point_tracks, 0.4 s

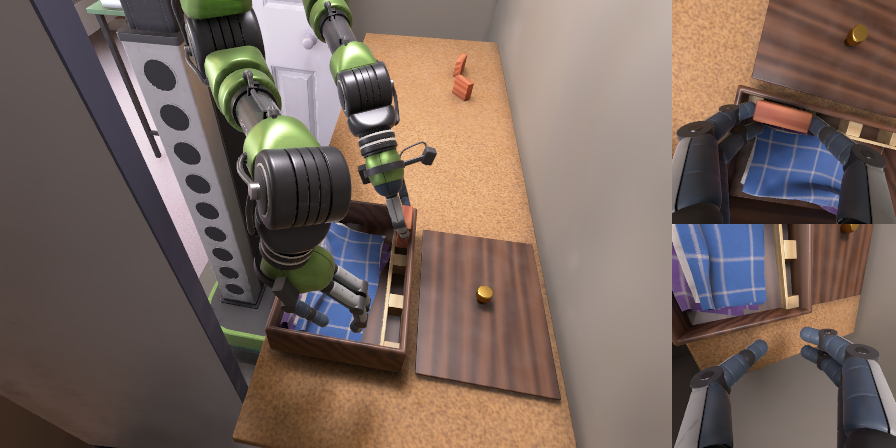R 2 126 534, 43 66 61, 88 -17 -44, 36, tips 0 -27 146, 12 26 146, -12 26 147. L 120 -12 724, 34 68 65, -2 70 -72, 51, tips 0 35 145, 12 -37 147, -12 -30 146. Base. Camera 1451, 0 -67 -74
0: (292.4, 262.5, 0.461)
1: (318.9, 317.3, 0.546)
2: (355.3, 314.8, 0.522)
3: (0.000, -0.027, 0.146)
4: (0.012, 0.026, 0.146)
5: (-0.012, 0.026, 0.147)
10: (383.5, 166.2, 0.646)
11: (402.8, 230.5, 0.699)
12: (398.8, 203.8, 0.749)
13: (0.000, 0.035, 0.145)
14: (0.012, -0.037, 0.147)
15: (-0.012, -0.030, 0.146)
base: (0.000, 0.000, 0.000)

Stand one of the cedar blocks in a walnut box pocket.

0: (292.4, 262.5, 0.461)
1: (318.8, 317.3, 0.546)
2: (355.4, 314.8, 0.521)
10: (383.4, 180.2, 0.666)
11: (402.0, 238.5, 0.724)
12: (398.6, 217.3, 0.765)
13: (0.000, 0.030, 0.144)
14: (0.012, -0.029, 0.146)
